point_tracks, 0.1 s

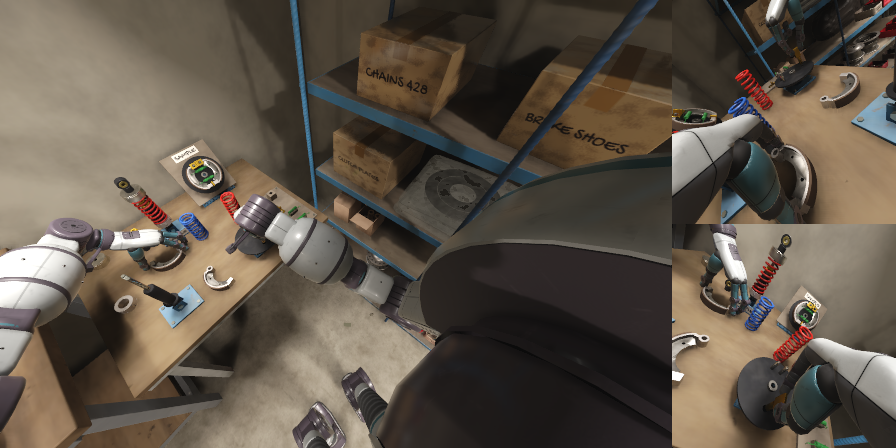R -265 32 772, 8 48 87, -69 -60 40, 5, tips 22 40 153, 24 75 155, 8 56 78. L -627 117 824, 0 57 82, -78 52 -36, 116, tips 22 10 153, 30 -125 155, 6 -127 154. Base. Camera 1506, 0 -57 -82
0: (242.9, 214.2, 0.668)
1: (260.1, 234.4, 0.768)
2: (256.1, 229.9, 0.777)
3: (0.022, 0.040, 0.153)
4: (0.024, 0.075, 0.155)
5: (0.008, 0.056, 0.078)
10: (141.1, 237.9, 0.725)
11: (144.4, 265.6, 0.799)
12: (183.3, 244.6, 0.848)
13: (0.022, 0.010, 0.153)
14: (0.030, -0.125, 0.155)
15: (0.006, -0.127, 0.154)
base: (0.000, 0.000, 0.000)

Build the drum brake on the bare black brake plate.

0: (243.5, 215.4, 0.672)
1: (260.2, 234.8, 0.773)
2: (256.9, 231.2, 0.781)
3: (0.024, 0.056, 0.148)
4: (0.027, 0.058, 0.149)
10: (141.0, 237.9, 0.725)
11: (145.4, 265.0, 0.800)
12: (182.2, 245.1, 0.846)
13: (0.022, 0.006, 0.153)
14: (0.030, -0.121, 0.155)
15: (0.006, -0.122, 0.154)
